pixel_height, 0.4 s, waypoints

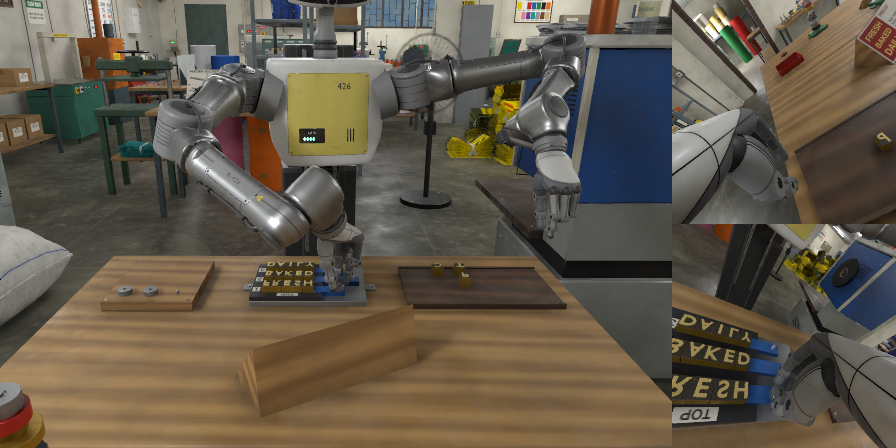R 4 437 888, 1 100 1, 47 -1 88, 17, tips 16 34 134, 26 67 135, 7 67 135, -11 47 60. L 419 347 948, -1 100 0, -6 0 100, 14, tips 15 -29 134, 16 -73 136, 7 -47 80, -11 -43 71. Base. Camera 478, 0 34 94, 100 0 0

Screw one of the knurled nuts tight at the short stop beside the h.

R336279042500479500502t500499500i500501500m500501500r500499500 L545226132500500500501t500500500i500500500m500500500r500500500 B500500500
